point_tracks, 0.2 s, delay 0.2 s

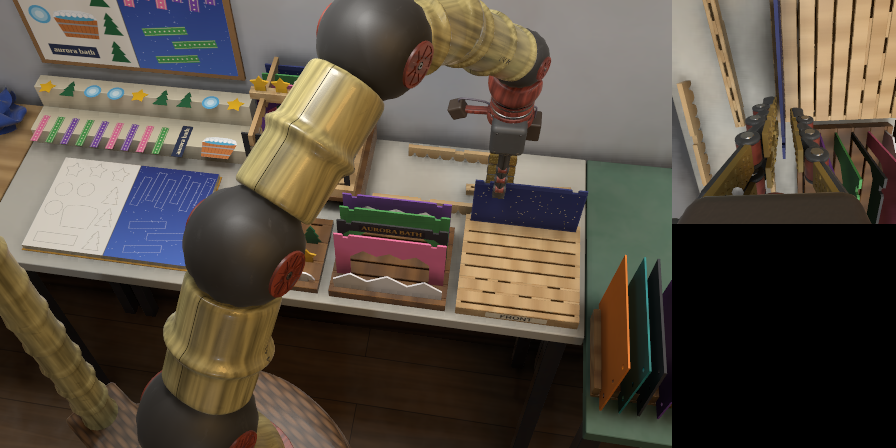R 274 -68 1320, 7 59 81, -19 80 -57, 13. Base. Camera 1172, -6 -59 -81
0: (506.2, 133.8, 1.224)
1: (499.3, 175.0, 1.330)
2: (497.9, 190.3, 1.311)
base: (0.000, 0.000, 0.000)

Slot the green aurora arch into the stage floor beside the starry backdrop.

0: (507.8, 126.0, 1.211)
1: (500.6, 168.3, 1.317)
2: (499.2, 183.5, 1.299)
